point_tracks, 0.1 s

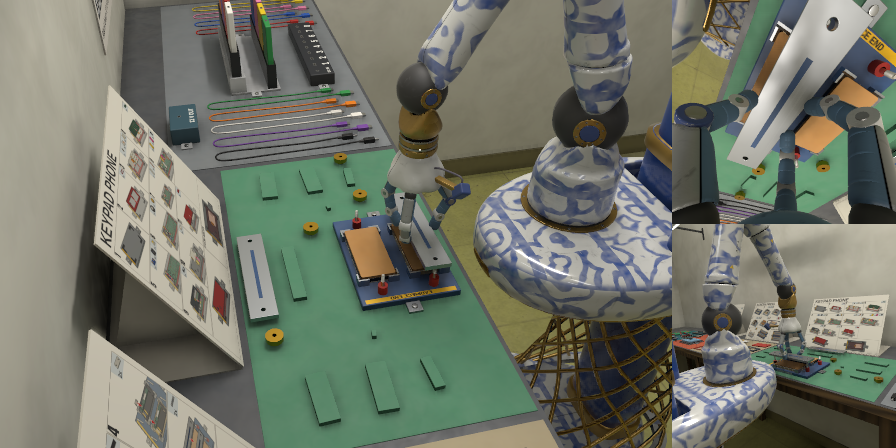R 127 3 1131, 1 79 62, -97 15 -17, 48, tips 0 -37 147, 24 18 146, -23 18 146. Base. Camera 768, -1 -79 -62
0: (415.4, 164.1, 1.057)
1: (430.5, 221.6, 1.137)
2: (391.7, 227.7, 1.125)
3: (0.000, -0.037, 0.147)
4: (0.024, 0.018, 0.146)
5: (-0.023, 0.018, 0.146)
base: (0.000, 0.000, 0.000)

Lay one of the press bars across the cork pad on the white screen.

0: (415.9, 164.5, 1.057)
1: (426.8, 222.6, 1.135)
2: (396.5, 227.3, 1.127)
3: (0.000, -0.026, 0.145)
4: (0.019, 0.010, 0.143)
5: (-0.018, 0.011, 0.144)
